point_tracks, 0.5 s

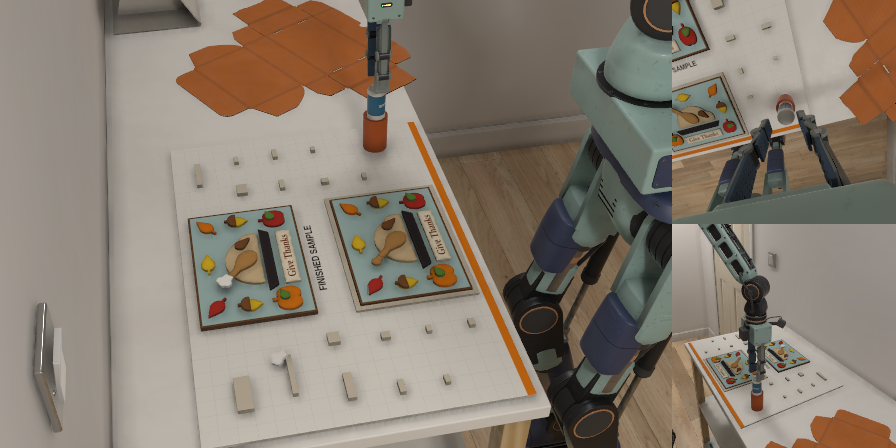R 72 -261 1587, 1 76 65, -19 -64 74, 46. Base. Camera 1018, -1 -75 -66
0: (378.5, 8.3, 1.509)
1: (381.2, 81.7, 1.563)
2: (372.8, 61.7, 1.612)
base: (0.000, 0.000, 0.000)

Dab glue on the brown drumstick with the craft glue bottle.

0: (377.9, 11.6, 1.513)
1: (380.6, 84.8, 1.567)
2: (372.1, 64.7, 1.616)
